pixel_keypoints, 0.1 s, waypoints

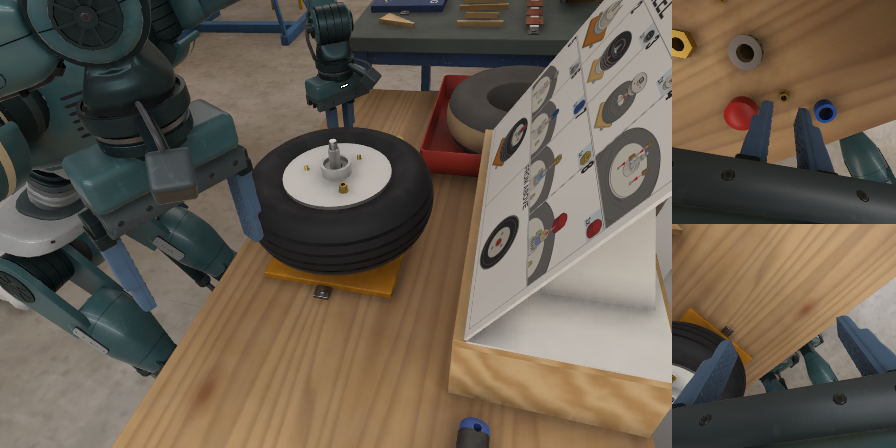R -117 29 405, 11 75 65, -73 50 -46, 97. L 12 -179 930, 10 75 65, -83 42 -37, 22. Base. Camera 529, -10 -75 -65

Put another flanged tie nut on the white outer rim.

R313365500 L500289513498379513513370511 B500500500
